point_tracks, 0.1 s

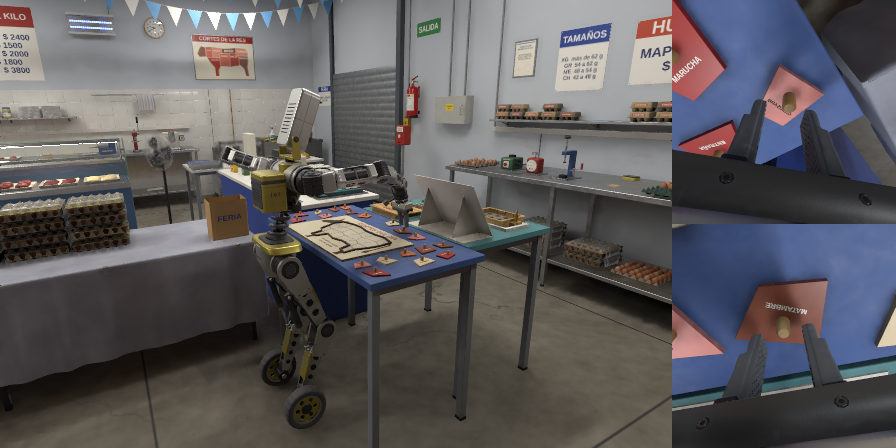R 345 0 2103, 15 93 34, -48 -23 85, 35. L -320 -74 2399, 7 91 40, -93 -8 36, 34. Base. Camera 629, -2 -96 -27
0: (400.7, 200.5, 2.063)
1: (406.2, 224.2, 2.080)
2: (399.6, 221.7, 2.127)
10: (277.1, 190.7, 2.352)
11: (275.8, 209.9, 2.409)
12: (283.9, 210.5, 2.390)
base: (0.000, 0.000, 0.000)

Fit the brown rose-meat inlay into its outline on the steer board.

0: (400.3, 202.9, 2.066)
1: (405.8, 226.5, 2.083)
2: (399.3, 224.0, 2.129)
10: (277.2, 190.7, 2.352)
11: (275.8, 209.9, 2.409)
12: (283.9, 210.6, 2.390)
